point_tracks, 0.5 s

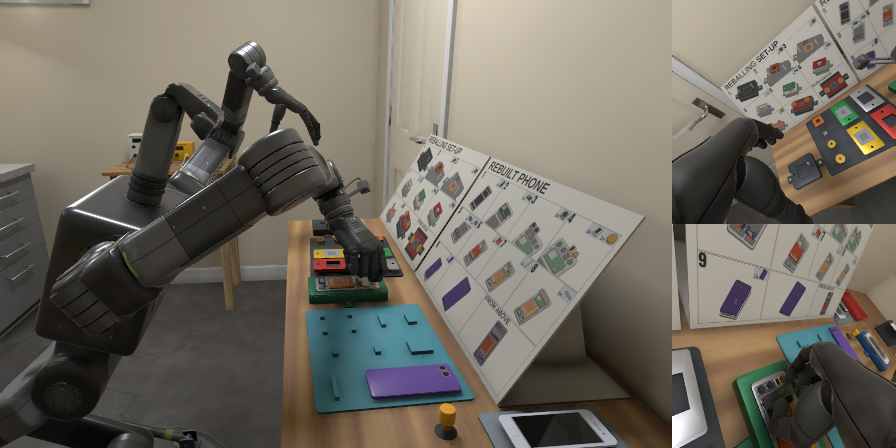R 58 116 894, 1 95 31, 68 22 -70, 11, tips 17 29 106, 17 66 108, 6 43 74, -10 40 66, -22 39 60. L -110 -212 1118, 0 95 31, -99 4 -12, 96, tips 15 12 123, 21 -106 124, 4 -106 125, -13 -107 122, -28 -104 102. Base. Camera 419, 0 -95 -31
0: (364.0, 223.7, 0.857)
1: (358.1, 277.1, 0.904)
2: (369.0, 281.8, 0.883)
3: (0.017, 0.029, 0.106)
4: (0.017, 0.066, 0.108)
5: (0.006, 0.043, 0.074)
6: (-0.010, 0.040, 0.066)
7: (-0.022, 0.039, 0.060)
10: (290.5, 91.4, 1.080)
11: (269.0, 140.6, 1.111)
12: (314.5, 140.0, 1.124)
13: (0.015, 0.012, 0.123)
14: (0.021, -0.106, 0.124)
15: (0.004, -0.106, 0.125)
16: (-0.013, -0.107, 0.122)
17: (-0.028, -0.104, 0.102)
base: (0.000, 0.000, 0.000)

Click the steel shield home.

0: (363.4, 223.1, 0.862)
1: (360.8, 275.9, 0.911)
2: (364.0, 282.1, 0.882)
3: (0.017, 0.028, 0.106)
7: (-0.021, 0.039, 0.060)
10: (290.5, 91.3, 1.080)
11: (269.0, 140.5, 1.110)
12: (314.5, 139.9, 1.124)
